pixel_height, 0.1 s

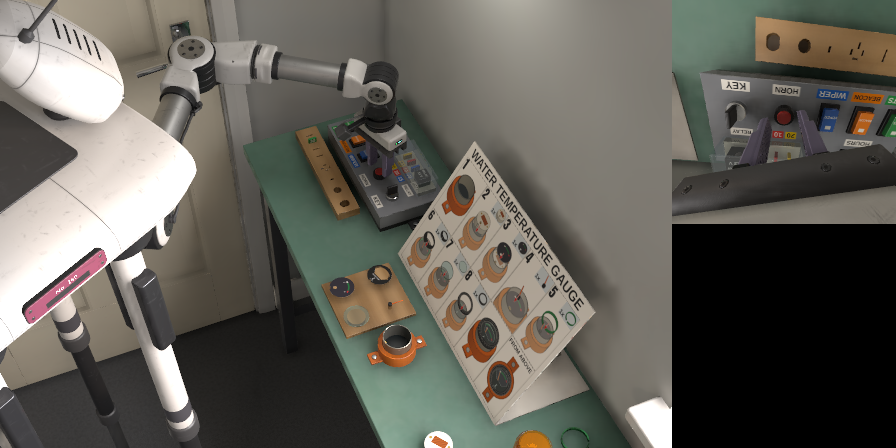R 47 1435 1400, 0 100 0, -64 0 77, 35. Base. Camera 1514, -2 76 65, 100 3 0

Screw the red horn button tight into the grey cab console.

R378149125500500500540 B500500500
